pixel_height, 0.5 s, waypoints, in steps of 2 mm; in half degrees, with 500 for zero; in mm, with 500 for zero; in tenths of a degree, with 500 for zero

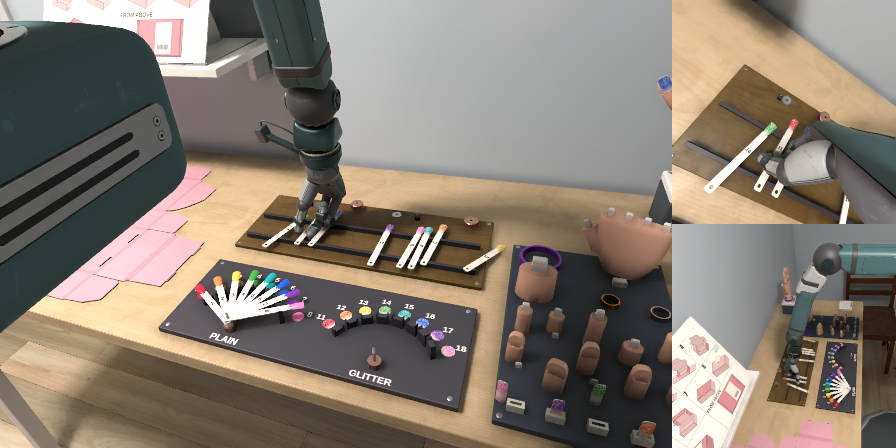R -79 454 639, -32 84 -44, 47 55 69, 0, tips 47 47 118, 20 45 119, 5 40 64. Base. Camera 1273, -5 56 83, 100 9 0

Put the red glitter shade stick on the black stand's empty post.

R313235408500500500500t500501499i500500500m500500500 B500500501
